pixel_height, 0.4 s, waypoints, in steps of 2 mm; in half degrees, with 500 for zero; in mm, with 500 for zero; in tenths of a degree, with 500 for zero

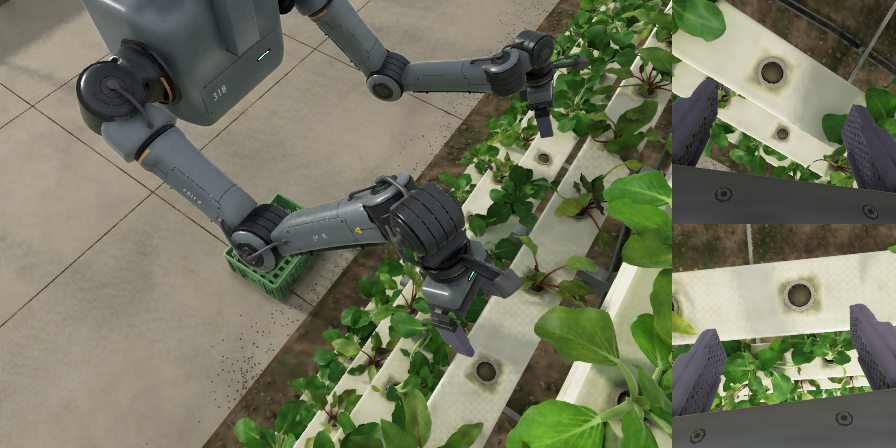R 189 637 221, 45 85 -28, -54 0 -84, 94. L 504 845 807, 45 88 -12, -26 0 -97, 94. Base. Camera 2096, -2 86 51, 100 3 0

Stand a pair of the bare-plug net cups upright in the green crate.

R488332733499500500500 L546116625 B500500500
